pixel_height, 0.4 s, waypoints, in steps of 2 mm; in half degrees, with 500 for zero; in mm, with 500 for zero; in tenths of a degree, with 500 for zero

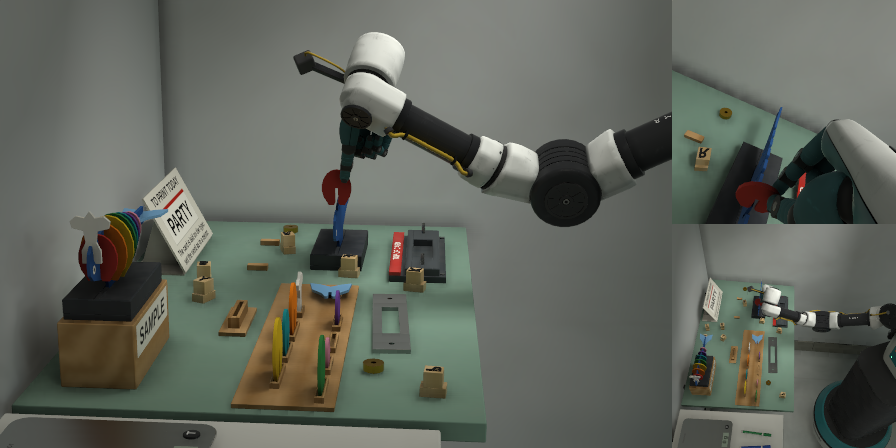R 17 373 1672, -22 97 10, 18 -6 98, 0, tips 15 40 124, 16 55 125, 7 45 63, -10 42 57, -22 41 51. Base. Camera 1326, 0 26 96, 100 0 0

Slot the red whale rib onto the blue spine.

R346182469500500503501t501508497i501493498m500500500r500500500l500500500 B500500500
